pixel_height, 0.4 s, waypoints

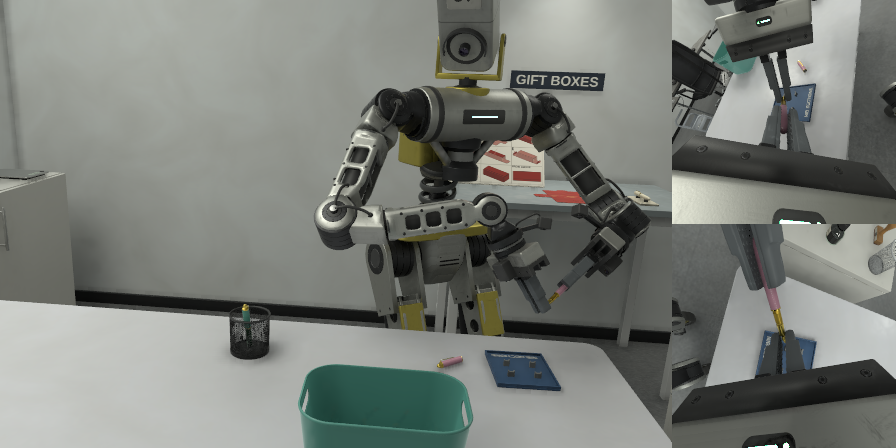R 403 413 1049, 51 84 -18, 32 -38 -87, 7. L 462 378 1086, -73 50 -46, -1 67 75, 10. Base. Camera 528, 1 25 97, 100 -3 0

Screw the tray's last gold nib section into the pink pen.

R540304115500499499493 L567281150500500500490 B500500500
